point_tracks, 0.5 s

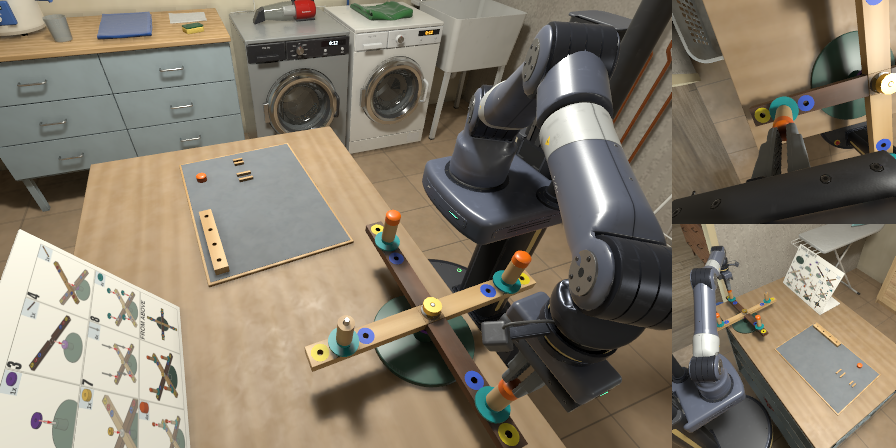R 233 201 479, -6 68 73, -39 -69 61, 10. Base. Camera 636, 2 -74 -67
0: (564.7, 336.7, 0.392)
1: (525.2, 391.2, 0.470)
2: (509.4, 369.3, 0.488)
base: (0.000, 0.000, 0.000)

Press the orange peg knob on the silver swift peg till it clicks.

0: (558.2, 334.0, 0.398)
1: (522.8, 389.9, 0.475)
2: (506.8, 368.4, 0.494)
